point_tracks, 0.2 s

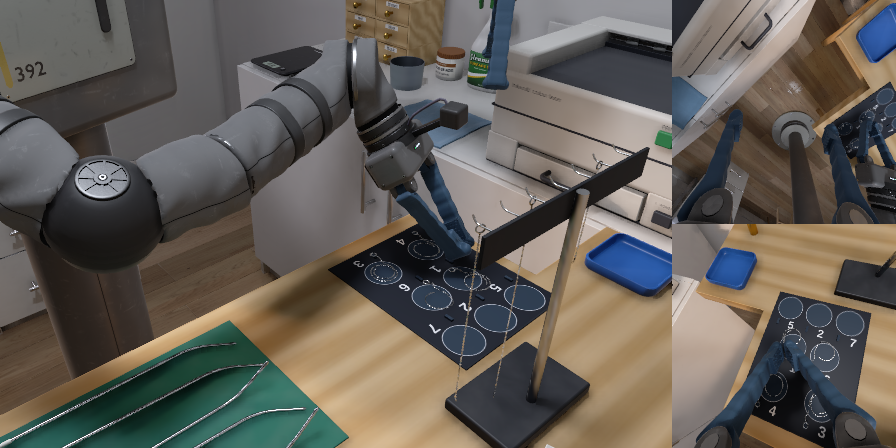R 155 27 764, 55 80 24, -40 50 -77, 2. L 235 -235 890, 1 84 54, -19 54 -82, 124. Camera 477, -1 -84 -54
0: (408.1, 166.2, 0.736)
1: (459.1, 239.8, 0.772)
2: (454.9, 248.9, 0.755)
10: (505.8, -21.8, 0.825)
11: (495.1, 80.8, 0.831)
12: (492.9, 49.6, 0.949)

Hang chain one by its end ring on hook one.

0: (407.4, 174.4, 0.734)
1: (459.1, 244.1, 0.778)
2: (453.5, 256.1, 0.759)
